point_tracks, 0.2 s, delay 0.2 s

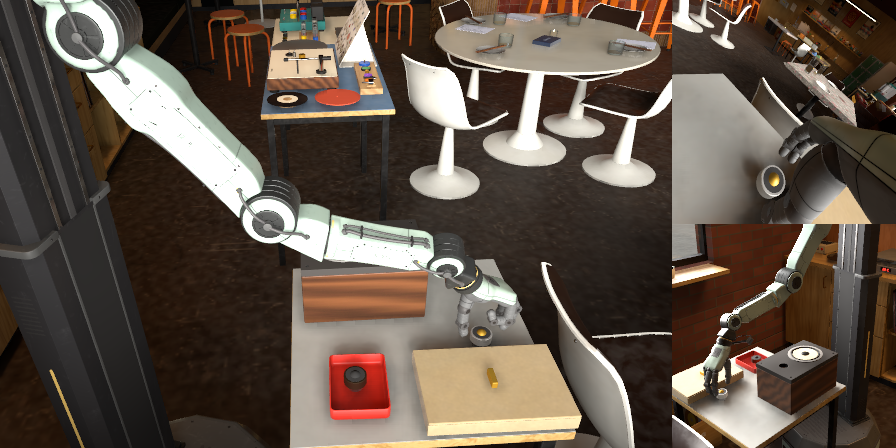R 325 221 1265, 2 84 54, 95 -18 25, 73, tips 19 9 149, 31 101 150, 9 101 150, -13 48 80. Base. Camera 942, -2 -84 -54
0: (489.2, 280.4, 1.200)
1: (463.5, 328.0, 1.254)
2: (500.8, 318.6, 1.277)
3: (0.019, 0.009, 0.149)
4: (0.031, 0.101, 0.150)
5: (0.009, 0.101, 0.150)
6: (-0.013, 0.048, 0.080)
base: (0.000, 0.000, 0.000)

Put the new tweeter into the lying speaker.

0: (487.2, 289.9, 1.216)
1: (464.7, 335.8, 1.271)
2: (496.1, 327.7, 1.290)
3: (0.020, 0.015, 0.149)
4: (0.031, 0.092, 0.150)
5: (0.009, 0.092, 0.150)
